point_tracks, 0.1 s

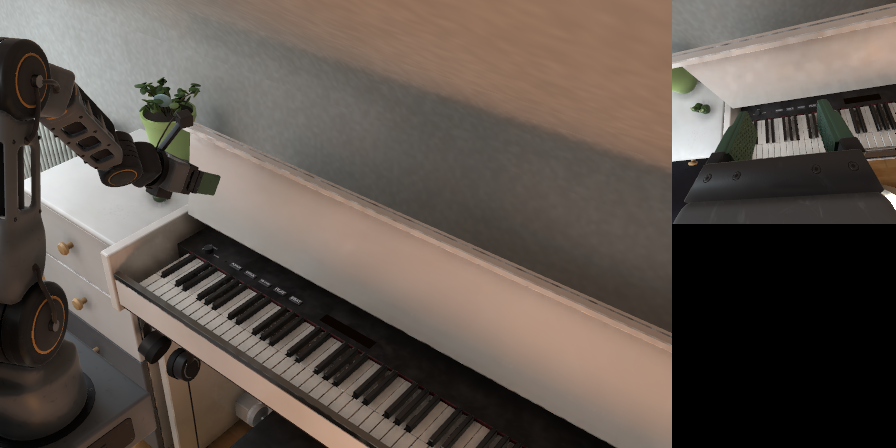R -259 -87 1398, 53 10 84, 77 36 -53, 75. Camera 1761, 0 -82 -57
0: (146.6, 165.1, 1.297)
1: (177.9, 167.4, 1.423)
2: (212.3, 184.3, 1.373)

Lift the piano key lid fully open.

0: (146.8, 165.1, 1.297)
1: (177.1, 167.2, 1.424)
2: (213.4, 185.0, 1.372)
